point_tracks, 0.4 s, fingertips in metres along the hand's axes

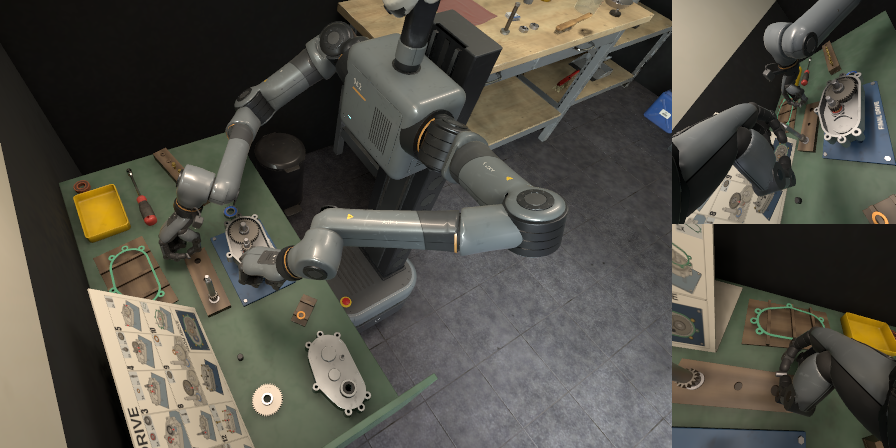R -379 81 1036, 20 70 69, -97 26 2, 0, tips 17 36 107, 25 56 108, 6 44 68, -13 41 60. L -162 120 866, -23 61 76, 91 41 -5, 9, tips 17 -28 107, 26 -64 109, 6 -44 75, -13 -41 66. Base. Camera 1807, 10 -57 -82
0: (164.7, 221.6, 0.953)
1: (191.2, 253.3, 1.036)
2: (183.7, 255.3, 1.036)
3 thumb: (0.017, 0.036, 0.107)
4 index: (0.025, 0.056, 0.108)
5 middle: (0.006, 0.044, 0.068)
6 ring: (-0.013, 0.041, 0.060)
10: (265.0, 247.2, 0.775)
11: (265.7, 281.5, 0.866)
12: (253.5, 275.9, 0.867)
13 thumb: (0.017, -0.028, 0.107)
14 index: (0.026, -0.064, 0.109)
15 middle: (0.006, -0.044, 0.075)
16 ring: (-0.013, -0.041, 0.066)
base: (0.000, 0.000, 0.000)

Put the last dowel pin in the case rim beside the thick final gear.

0: (172.3, 214.4, 0.942)
1: (193.3, 247.7, 1.027)
2: (185.3, 250.0, 1.023)
3 thumb: (0.017, 0.038, 0.106)
4 index: (0.025, 0.054, 0.108)
10: (265.8, 240.7, 0.819)
11: (259.4, 276.0, 0.903)
12: (247.7, 270.3, 0.901)
14 index: (0.025, -0.064, 0.109)
15 middle: (0.006, -0.044, 0.074)
